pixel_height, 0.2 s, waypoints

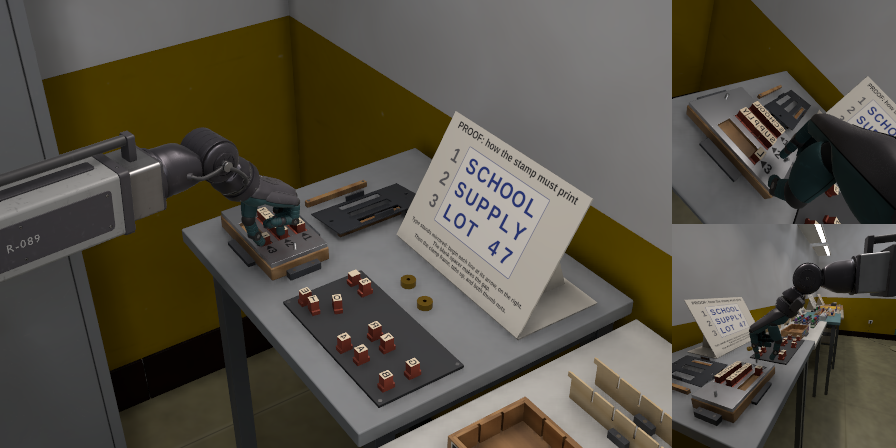R -142 890 1292, -1 100 0, 74 1 67, 11, tips 15 26 122, 15 68 123, 6 36 87, -8 31 78, -18 32 70. Base. Camera 963, -2 56 83, 100 4 0

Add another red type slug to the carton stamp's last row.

R291246074501461500496t500501500i500499500m500501500r499500500l501500501 B500500500
